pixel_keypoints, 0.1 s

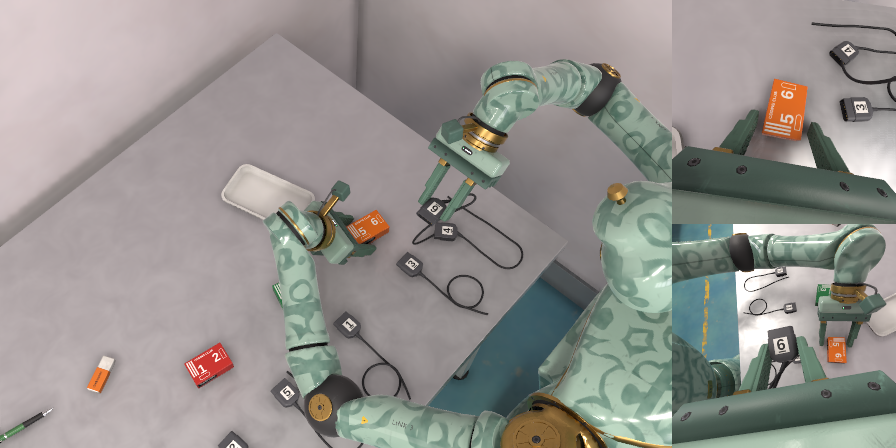R 160 -30 1153, -45 79 42, -74 -60 32, 34. L 41 20 1360, 55 6 83, 54 73 -41, 65. Camera 1215, 0 -49 -87

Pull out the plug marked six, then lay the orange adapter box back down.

R637371500607477501586453499 L484507498536543495505482501
